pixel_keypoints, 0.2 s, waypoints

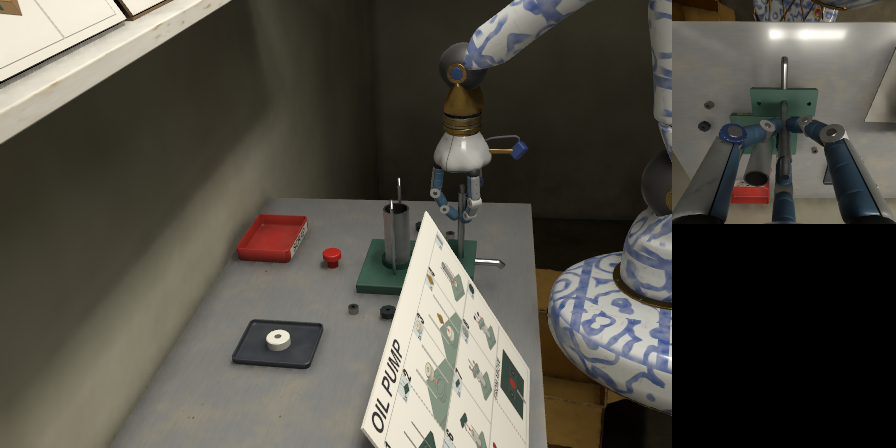R 214 -19 1218, 7 88 47, -66 39 -64, 6, tips 0 -10 145, 10 5 146, -10 5 146. Base. Camera 721, -8 -88 -47

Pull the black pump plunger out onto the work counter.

R625403509629493510620504507t500517490i478488484m522488484 B500500500
